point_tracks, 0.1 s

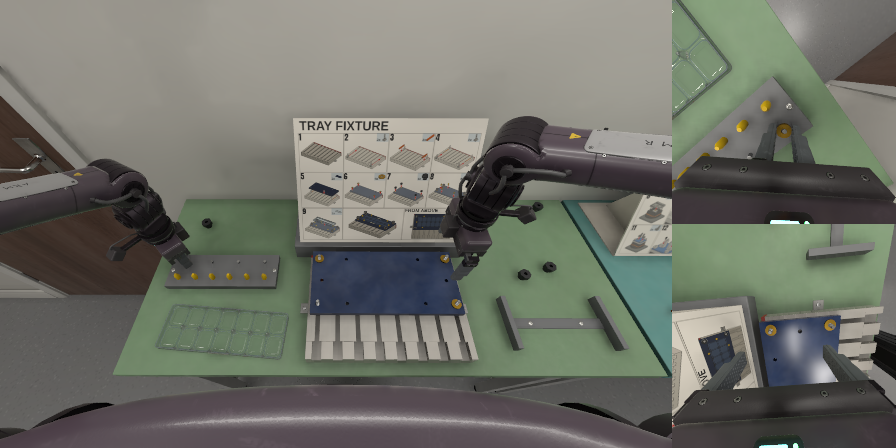R 256 61 617, 0 59 81, 0 81 -59, 110. L -397 94 721, -1 59 81, -71 -57 41, 21. Base. Head 0 54. Camera 673, 0 -58 -81
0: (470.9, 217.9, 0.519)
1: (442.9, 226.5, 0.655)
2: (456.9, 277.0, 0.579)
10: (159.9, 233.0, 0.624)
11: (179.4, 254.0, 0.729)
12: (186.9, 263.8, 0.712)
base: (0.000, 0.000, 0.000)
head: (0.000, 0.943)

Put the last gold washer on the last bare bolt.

0: (471.1, 217.9, 0.519)
1: (442.9, 226.5, 0.655)
2: (456.9, 276.9, 0.579)
10: (152.3, 222.9, 0.591)
11: (175.9, 248.8, 0.692)
12: (179.8, 253.9, 0.684)
